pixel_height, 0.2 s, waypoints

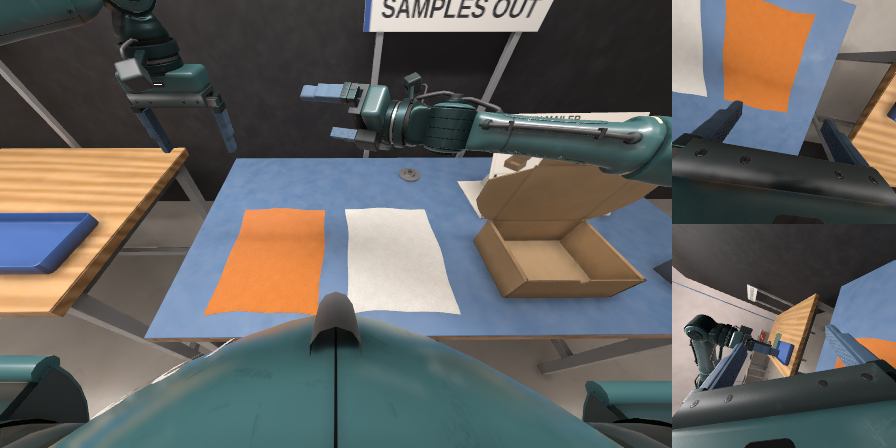R -20 176 417, -87 11 47, 37 78 50, 110. L -255 214 385, 0 100 0, -100 0 0, 110. Base. Head 0 49. Camera 527, 0 75 66, 100 0 0

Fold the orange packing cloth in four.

R342146276451534500500 L197144313 B500500500 E500500
